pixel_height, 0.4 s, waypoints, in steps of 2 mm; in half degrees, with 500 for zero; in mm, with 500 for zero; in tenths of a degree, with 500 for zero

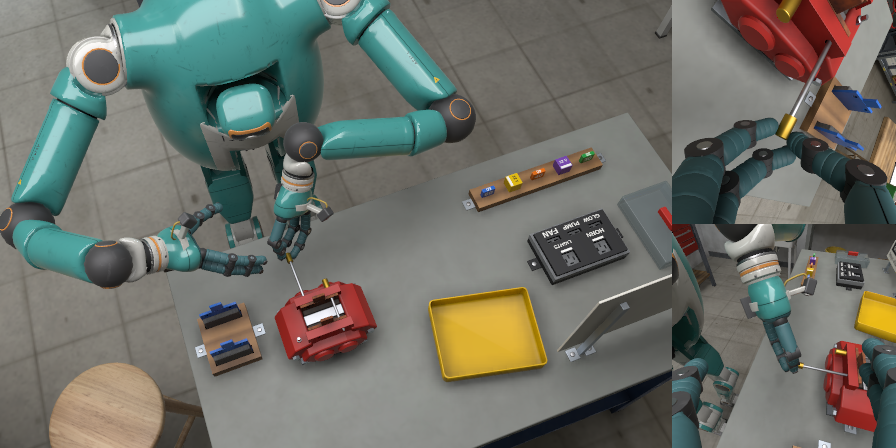R -229 1046 521, 71 53 45, 57 -8 -81, 126, tips 0 -75 146, 12 74 147, -12 74 147. L -155 1174 550, -21 82 -53, -52 -56 -64, 0, tips 0 11 145, 12 -13 148, -12 3 142. Base. Camera 2128, -4 89 46, 100 5 0

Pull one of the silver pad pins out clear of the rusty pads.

R234235541 L287245483500501499513t500504500i500495499m500484504 B500500500
